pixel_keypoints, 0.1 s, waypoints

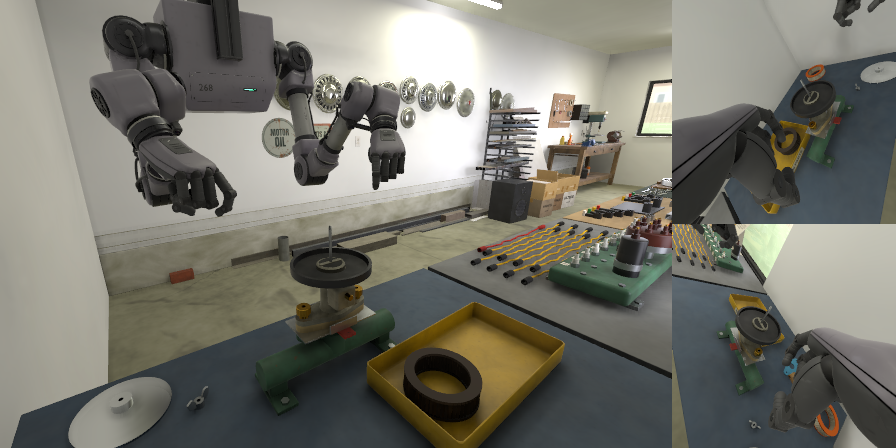R -226 -12 541, 4 95 30, 94 7 -34, 22, tips 15 23 109, 24 76 110, 5 43 75, -11 41 66, -27 37 59. L 98 -84 747, 0 96 27, 1 -27 96, 22, tips 16 -23 109, 23 -75 110, 5 -44 75, -11 -40 66, -27 -38 59. Base. Camera 466, -1 -96 -30

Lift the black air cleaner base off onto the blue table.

R383390492385498484405499502t500502500i499492499m500500500r500500499l500500499 L540375439539457435537461443t500498500i500508499m500500500r500500500l500500500 B500500500
